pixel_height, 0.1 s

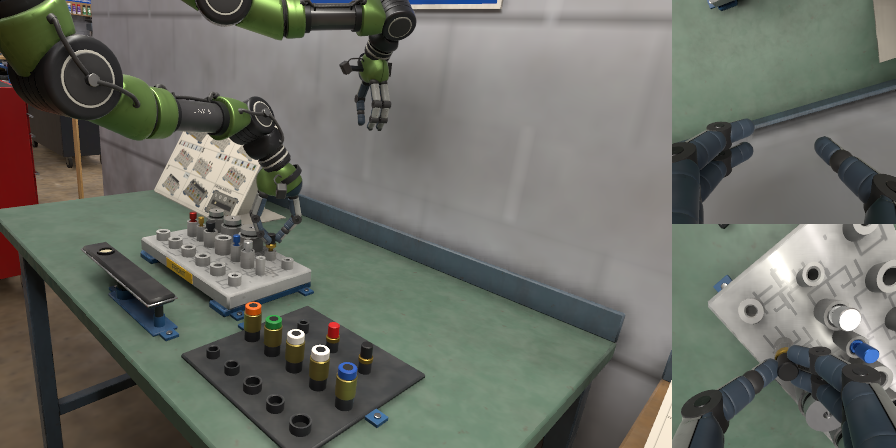R -99 350 941, -7 100 -1, -97 -7 -24, 7, tips 0 -12 145, 12 12 147, -12 12 146. L 87 128 1150, 0 100 0, -39 0 92, 53, tips 0 36 146, 12 -34 147, -12 -34 147. Base. Camera 440, 3 32 95, 100 -9 0

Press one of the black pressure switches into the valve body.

R272237083500500500493t500513495i500487495m500489495 L367120312500500500501t500501500i500500500m500499500 B500500500
